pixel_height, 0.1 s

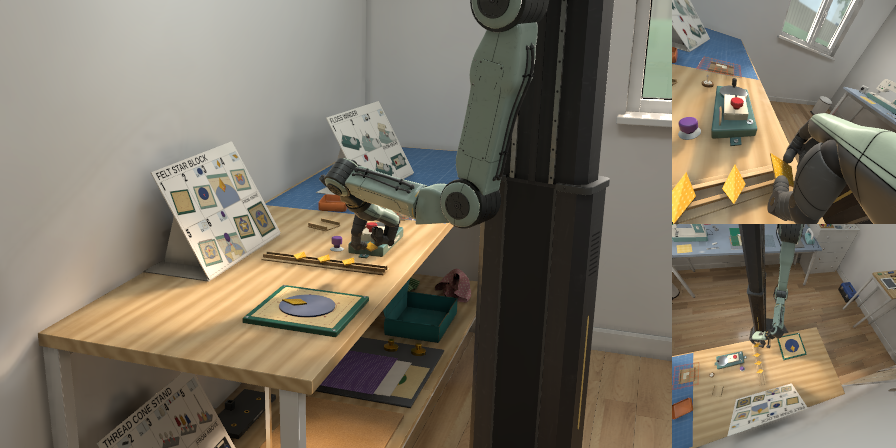R 90 680 2055, -10 97 22, 86 -2 50, 12, tips 22 33 130, 23 76 131, 8 53 80, -14 50 71. Base. Camera 746, 0 29 96, 100 0 0

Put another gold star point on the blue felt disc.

R366238098508474500488t500502499i500497498m500500500r500500500 B500500500
